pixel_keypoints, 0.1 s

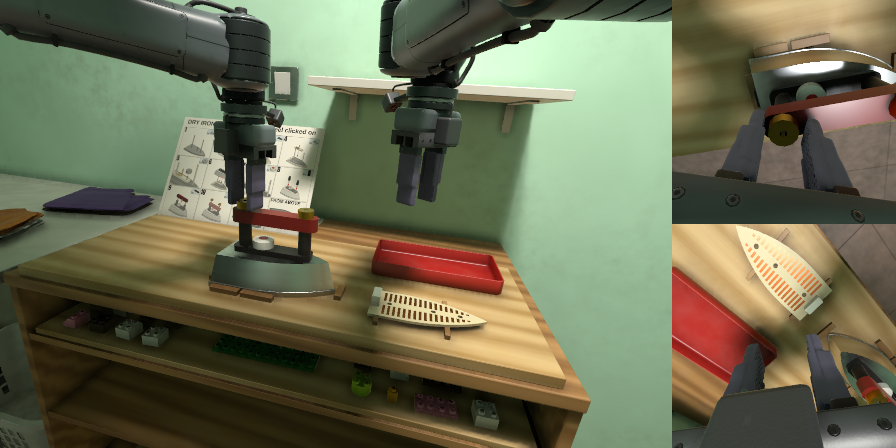R 123 -45 536, -7 95 31, -76 15 -64, 42. L -152 -42 592, -7 95 31, 81 23 -53, 36. Base. Camera 321, 7 -95 -31

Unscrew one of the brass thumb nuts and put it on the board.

R591331500 L407351500415468484403455515 B500500500
